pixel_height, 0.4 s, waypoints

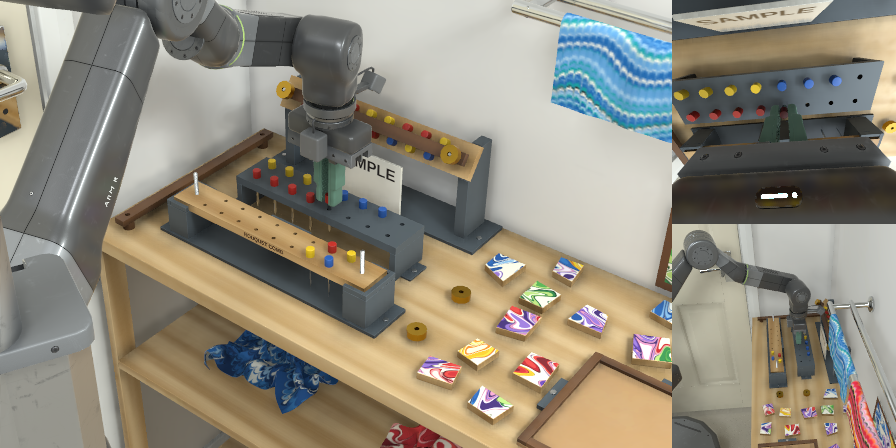R -4 860 1310, 0 100 0, 78 0 -62, 11. Camera 944, 0 57 82, 100 -1 0

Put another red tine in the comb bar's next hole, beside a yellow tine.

R328159142500500500489
